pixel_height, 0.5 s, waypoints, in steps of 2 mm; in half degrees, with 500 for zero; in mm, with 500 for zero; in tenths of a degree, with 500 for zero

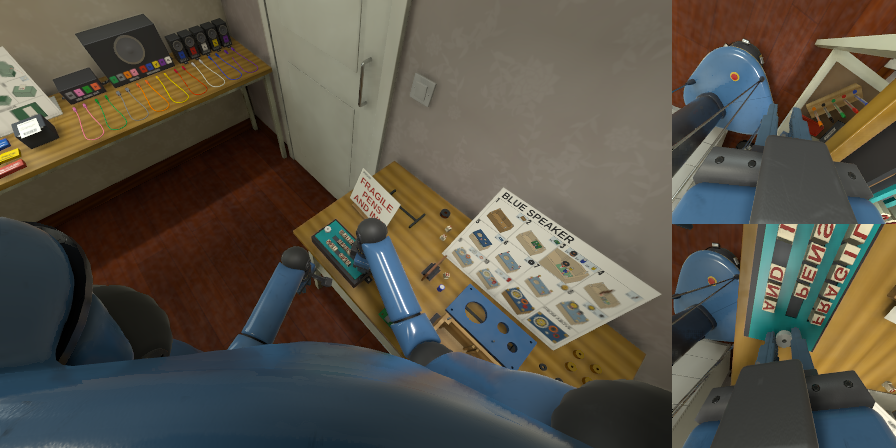R 90 813 325, 0 100 0, 38 0 92, 22. L -108 890 282, 0 100 0, 51 0 86, 20. Base. Camera 1642, 0 86 51, 100 0 0

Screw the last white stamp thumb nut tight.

R363264415499636499496 B500500500
